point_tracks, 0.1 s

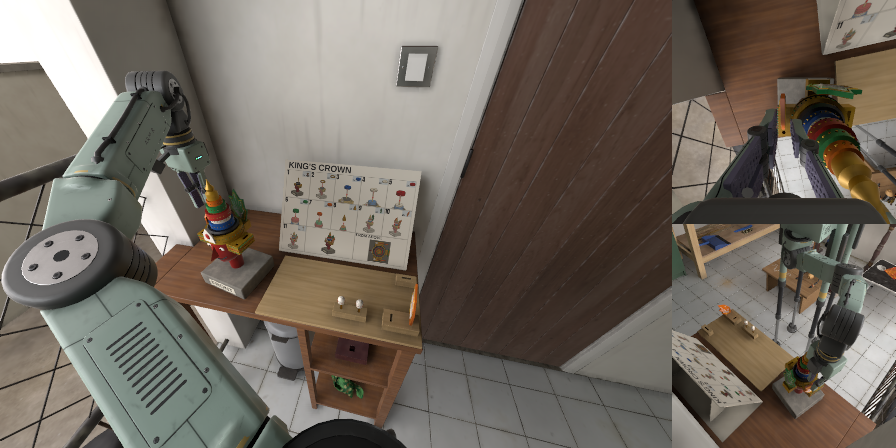R -336 -64 610, 2 76 65, 91 25 -32, 16. Camera 567, 0 -79 -61
0: (184.3, 153.8, 0.532)
1: (199.3, 196.7, 0.616)
2: (209.5, 199.7, 0.604)

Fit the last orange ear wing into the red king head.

0: (182.6, 137.2, 0.515)
1: (198.3, 183.6, 0.599)
2: (208.9, 186.5, 0.587)
